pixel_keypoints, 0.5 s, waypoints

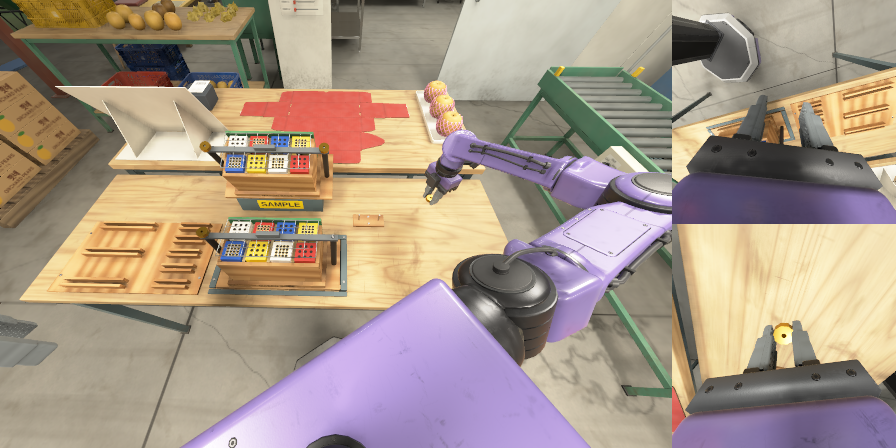R 322 -90 761, -1 54 84, 44 75 -49, 25. L -433 166 315, 0 56 83, -88 -40 27, 46. Base. Head -31 57. Camera 665, 0 -55 -83

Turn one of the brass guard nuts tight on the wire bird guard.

R567423256552468283559473302 L268453980304512828336514880 B500500500
